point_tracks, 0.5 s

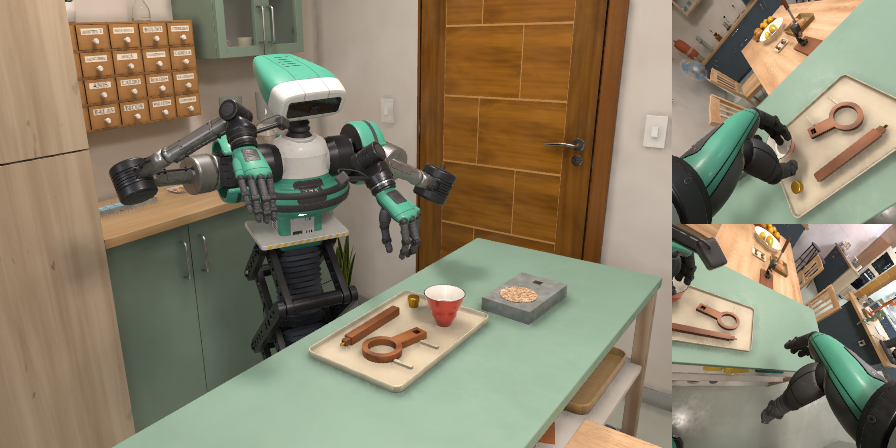R -160 -33 1320, 3 95 31, 40 27 -87, 96, tips 15 -12 123, 21 106 124, 4 106 125, -13 107 122, -28 104 102. L 139 59 1366, 3 95 32, -66 -22 72, 31, tips 15 -22 124, 24 -69 125, 6 -69 125, -10 -40 66, -21 -39 60. Base. Camera 674, -3 -95 -31
0: (257.8, 153.9, 1.283)
1: (254.1, 201.5, 1.371)
2: (270.0, 214.9, 1.270)
3: (0.015, -0.012, 0.123)
4: (0.021, 0.106, 0.124)
5: (0.004, 0.106, 0.125)
6: (-0.013, 0.107, 0.122)
7: (-0.028, 0.104, 0.102)
10: (396.4, 198.1, 1.327)
11: (388.3, 246.1, 1.385)
12: (405.0, 251.9, 1.348)
13: (0.015, -0.022, 0.124)
14: (0.024, -0.069, 0.125)
15: (0.006, -0.069, 0.125)
16: (-0.010, -0.040, 0.066)
17: (-0.021, -0.039, 0.060)
base: (0.000, 0.000, 0.000)

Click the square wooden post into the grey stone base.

0: (257.8, 153.9, 1.283)
1: (254.2, 201.5, 1.371)
2: (270.1, 214.9, 1.270)
10: (369.9, 246.2, 1.320)
11: (361.9, 293.2, 1.374)
12: (379.4, 299.0, 1.343)
13: (0.015, -0.024, 0.125)
16: (-0.010, -0.040, 0.067)
17: (-0.020, -0.039, 0.060)
